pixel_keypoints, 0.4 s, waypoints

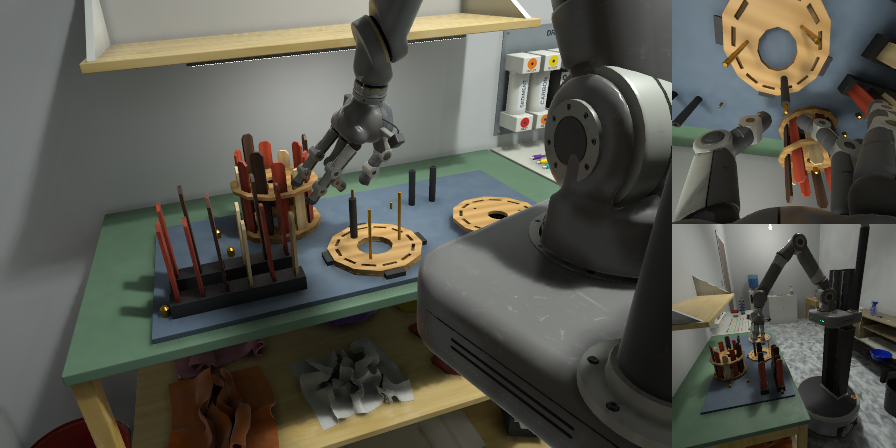R 35 -91 960, -13 76 64, -85 25 -47, 34, tips 0 -29 176, 30 113 167, 0 28 178, -30 111 168. Base. Camera 521, -6 -89 -46

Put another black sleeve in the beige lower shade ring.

R545318524550392525523397536t500498500i500511491m500501500r500513490 B500500500
